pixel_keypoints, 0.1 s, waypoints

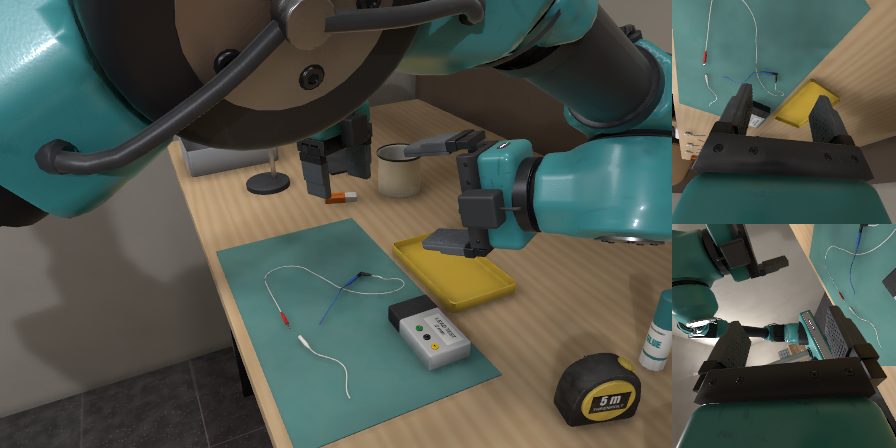R 103 -32 537, -74 -4 68, 24 92 31, 94. L 5 -65 706, 10 89 45, 69 -38 61, 71. Camera 435, -5 -87 -49

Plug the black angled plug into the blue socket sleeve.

R707454501584375499604530501 L486285510522396518465433500
